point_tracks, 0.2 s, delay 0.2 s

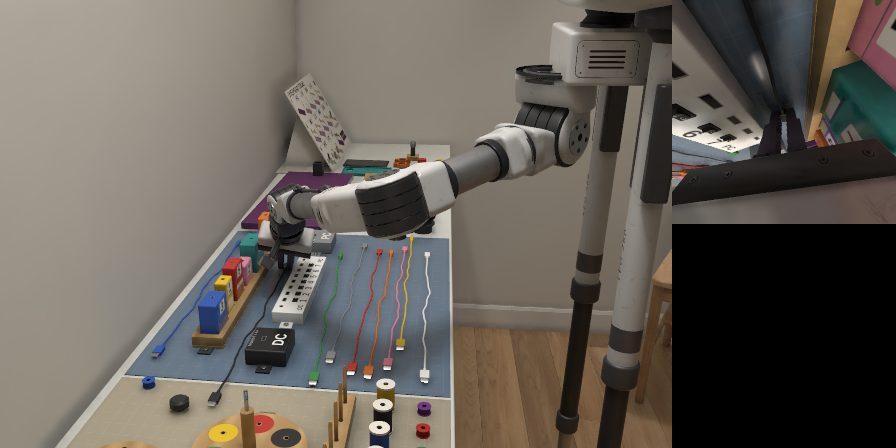R -110 86 1516, -8 56 82, -98 -18 3, 9. Base. Camera 1381, -2 -94 -34
0: (285.7, 232.3, 1.417)
1: (291.0, 263.6, 1.516)
2: (278.1, 261.2, 1.517)
base: (0.000, 0.000, 0.000)

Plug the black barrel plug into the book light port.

0: (288.6, 204.4, 1.400)
1: (288.2, 243.8, 1.488)
2: (279.4, 240.5, 1.490)
